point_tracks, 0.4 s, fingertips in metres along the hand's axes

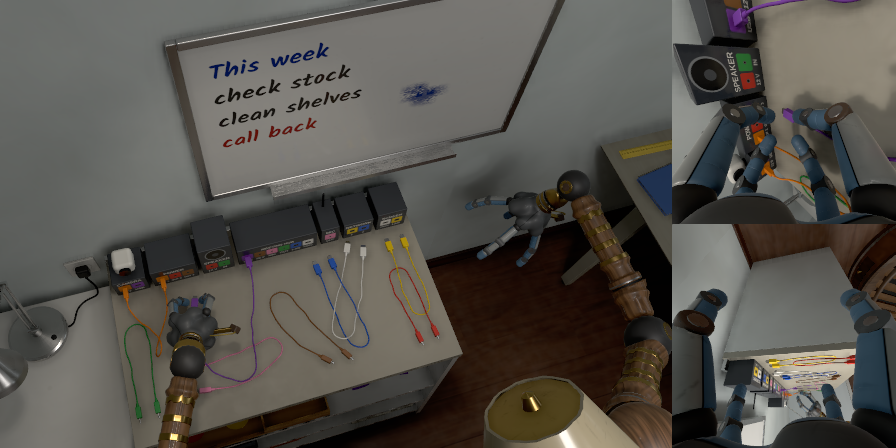R 461 29 1892, -53 45 72, -51 50 -70, 195, tips 0 -110 179, 109 0 179, 0 109 179, -109 0 179. L -382 233 1781, -14 -31 94, 75 58 31, 41, tips 0 30 179, 31 0 179, 0 -30 179, -30 0 179. Base. Camera 1755, 4 -47 -88
0: (525.9, 213.7, 1.806)
1: (507.1, 214.4, 1.967)
2: (481.8, 253.0, 1.817)
3 thumb: (0.000, -0.110, 0.179)
4 index: (0.109, 0.000, 0.179)
5 middle: (0.000, 0.109, 0.179)
6 ring: (-0.109, 0.000, 0.179)
10: (191.2, 329.5, 1.668)
11: (203.3, 314.9, 1.790)
12: (184.9, 302.7, 1.771)
13 thumb: (0.000, 0.030, 0.179)
14 index: (0.031, 0.000, 0.179)
15 middle: (0.000, -0.030, 0.179)
16 ring: (-0.030, 0.000, 0.179)
base: (0.000, 0.000, 0.000)

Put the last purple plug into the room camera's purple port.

0: (525.9, 213.7, 1.806)
1: (507.2, 214.4, 1.967)
2: (481.9, 252.9, 1.817)
10: (192.0, 331.8, 1.669)
11: (203.8, 313.6, 1.789)
12: (185.1, 301.8, 1.767)
13 thumb: (0.000, 0.031, 0.179)
